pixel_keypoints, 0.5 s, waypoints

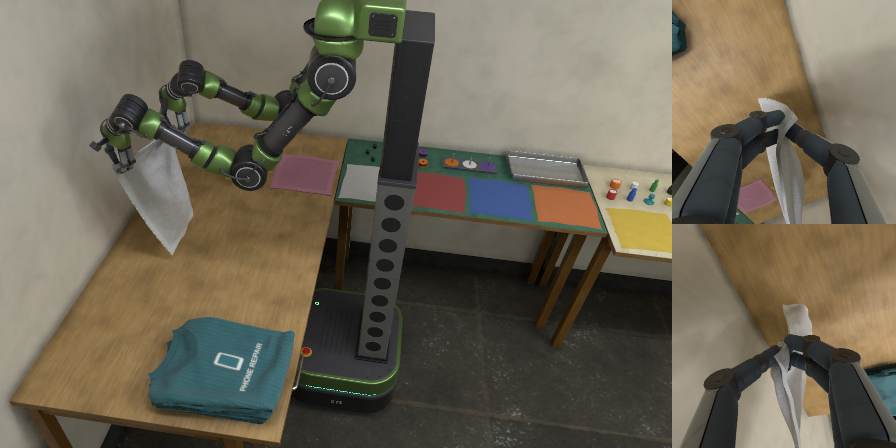R -530 -307 1744, -18 70 69, 87 44 -23, 2, tips 0 -9 142, 12 9 144, -12 11 145. L -637 -169 1576, -18 71 69, -80 -51 32, 0, tips 0 6 143, 12 -8 145, -12 -7 144. Base. Camera 2113, 5 -76 -65

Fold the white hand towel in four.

R327304516326350514330352516t500516492i500488495m500485494 L272355516274402515278407516t500483490i500515493m500513494 B500500500
